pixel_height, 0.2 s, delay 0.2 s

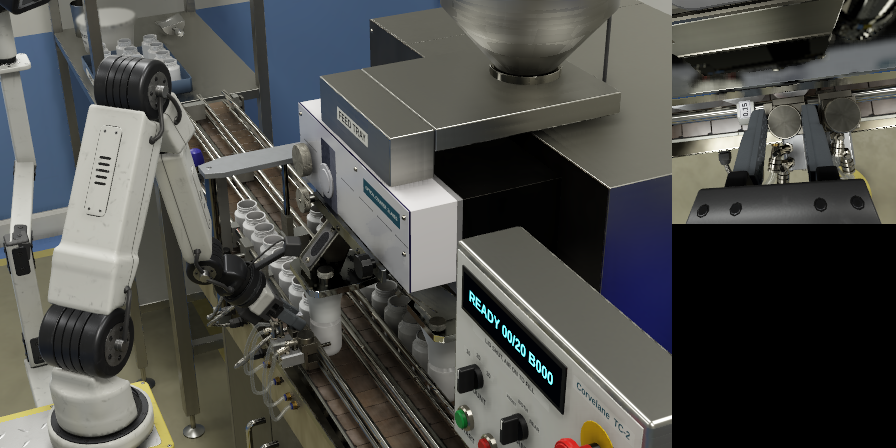R -101 970 1479, 65 72 25, 35 0 -94, 27. Camera 1045, -2 48 88, 100 4 0

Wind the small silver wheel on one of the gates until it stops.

R294316074500460500473
